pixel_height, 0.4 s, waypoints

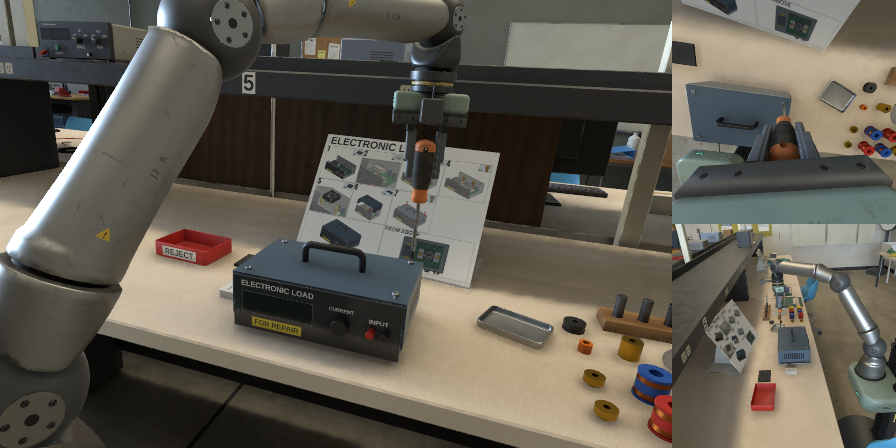R 147 126 710, 0 100 0, 100 0 -9, 32. Base. Camera 388, 2 30 95, 100 -6 0

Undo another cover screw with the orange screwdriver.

R423169263500609500490 B500500500
